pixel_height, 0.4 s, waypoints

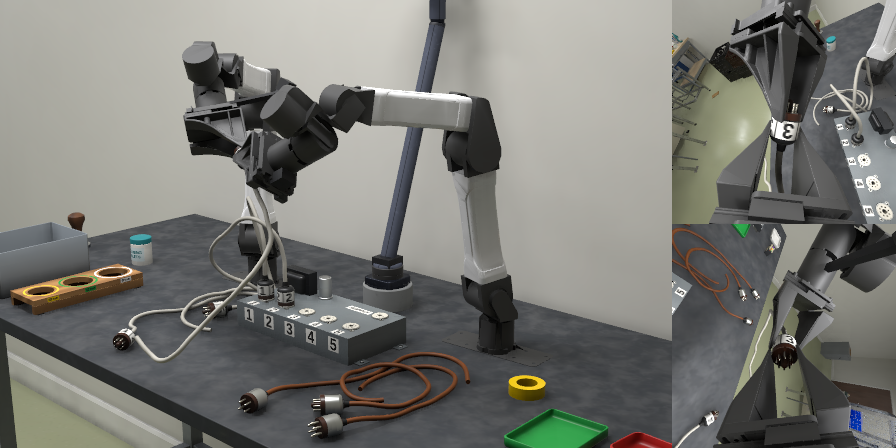R -160 324 1744, 18 49 -85, -4 -86 -51, 31. L -158 337 1721, -72 48 50, 70 53 48, 32. Camera 692, 0 25 97, 100 2 0

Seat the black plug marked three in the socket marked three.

R242152363483486489490 L244160354519514513490
